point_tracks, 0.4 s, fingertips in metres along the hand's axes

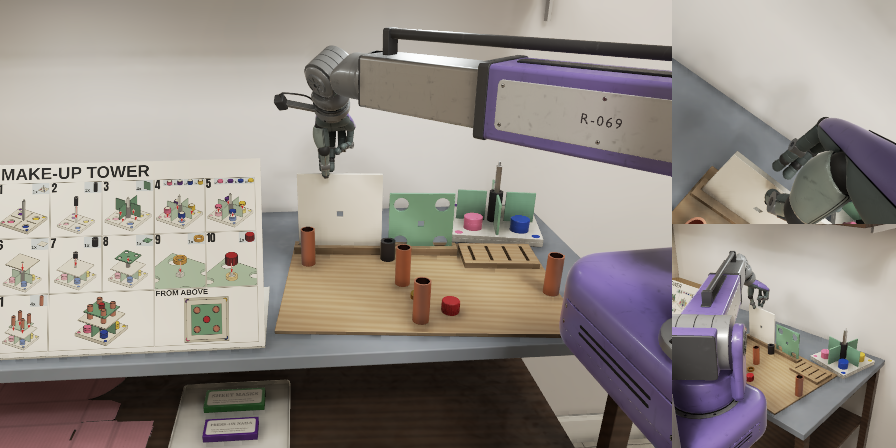R -19 -111 1140, 1 92 39, 4 -39 92, 20, tips 15 30 123, 23 65 123, 6 65 123, -8 32 78, -18 32 70. Base. Camera 538, -1 -92 -39
0: (324.3, 105.7, 1.093)
1: (324.8, 169.9, 1.122)
2: (325.9, 163.7, 1.158)
3 thumb: (0.015, 0.030, 0.123)
4 index: (0.023, 0.065, 0.123)
5 middle: (0.006, 0.065, 0.123)
6 ring: (-0.008, 0.032, 0.078)
7 little: (-0.018, 0.032, 0.070)
base: (0.000, 0.000, 0.000)

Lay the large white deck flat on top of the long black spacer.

0: (324.3, 117.6, 1.102)
1: (324.9, 180.3, 1.134)
2: (325.9, 175.0, 1.164)
3 thumb: (0.015, 0.036, 0.122)
4 index: (0.023, 0.060, 0.122)
5 middle: (0.006, 0.060, 0.122)
